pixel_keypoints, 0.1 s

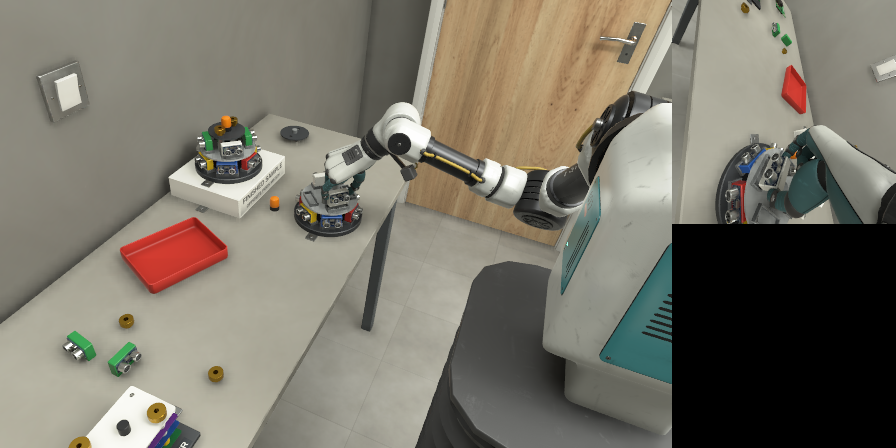R 5 -70 1104, -18 50 85, -92 21 -32, 28, tips 15 17 124, 15 75 125, 6 45 63, -10 43 55, -22 42 50. Base. Camera 737, 7 -78 -63

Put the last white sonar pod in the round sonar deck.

R509403506507453501493457505t500512498i501489498m500500500r500500500l500500500 B500500500
